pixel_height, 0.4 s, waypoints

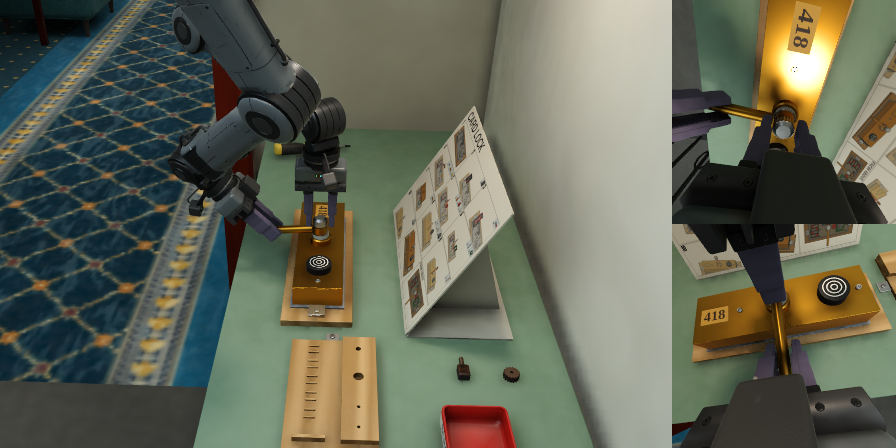R -107 764 1159, 71 71 -2, -3 0 -100, 21. L -15 736 1157, -1 100 0, 100 1 -1, 33. Base. Camera 849, 1 54 84, 100 -2 0

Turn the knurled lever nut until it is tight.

R273228085 L320217112500481500500 B501500500
